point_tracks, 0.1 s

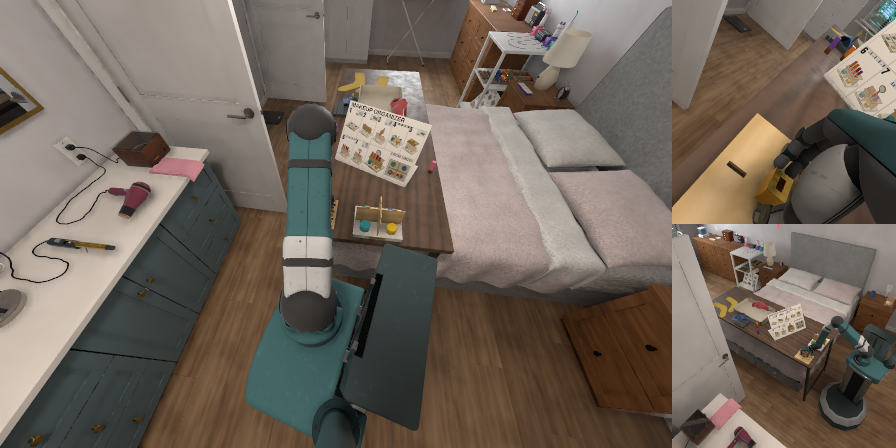R -62 -65 1024, -8 56 82, 13 -81 57, 40, tips 15 20 124, 21 74 125, 4 74 125. Base. Head -70 55. Camera 1648, 0 -57 -82
0: (322.3, 190.9, 0.926)
1: (320.3, 213.9, 1.007)
2: (322.4, 203.8, 1.041)
3: (0.015, 0.020, 0.124)
4: (0.021, 0.074, 0.125)
5: (0.004, 0.074, 0.125)
base: (0.000, 0.000, 0.000)
head: (-1.221, 0.958)

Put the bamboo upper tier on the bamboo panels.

0: (322.3, 190.9, 0.926)
1: (320.5, 213.0, 1.010)
2: (322.3, 204.6, 1.038)
3: (0.015, 0.025, 0.124)
4: (0.021, 0.069, 0.125)
5: (0.004, 0.069, 0.125)
head: (-1.220, 0.959)
